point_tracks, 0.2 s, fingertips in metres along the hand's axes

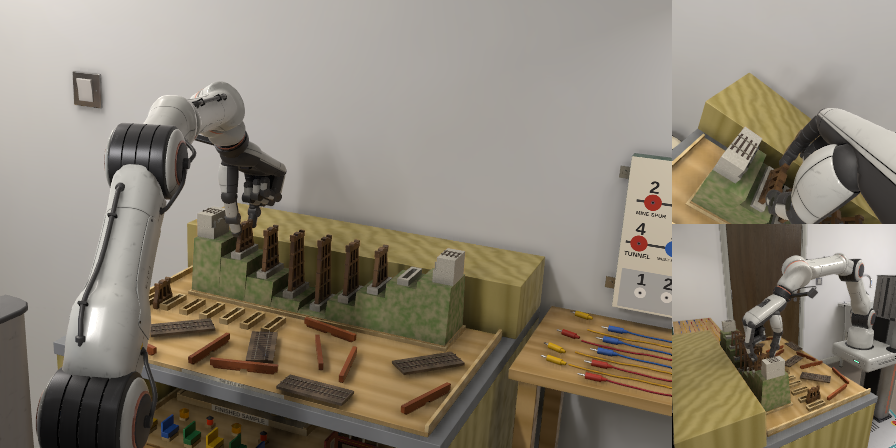R -185 -3 1882, -3 95 31, 43 -27 86, 23, tips 21 37 176, 21 97 178, 9 65 89, -14 60 80, -31 60 72. Base. Camera 1597, 3 -95 -30
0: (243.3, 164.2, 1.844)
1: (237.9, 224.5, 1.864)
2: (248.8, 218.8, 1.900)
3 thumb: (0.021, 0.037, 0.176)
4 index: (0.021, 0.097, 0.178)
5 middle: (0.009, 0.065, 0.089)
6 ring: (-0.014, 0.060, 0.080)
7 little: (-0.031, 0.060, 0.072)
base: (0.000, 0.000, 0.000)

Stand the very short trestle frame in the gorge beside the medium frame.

0: (243.6, 165.6, 1.845)
1: (240.1, 224.8, 1.871)
2: (247.2, 221.1, 1.895)
3 thumb: (0.023, 0.056, 0.171)
4 index: (0.024, 0.078, 0.173)
5 middle: (0.009, 0.065, 0.088)
6 ring: (-0.014, 0.061, 0.079)
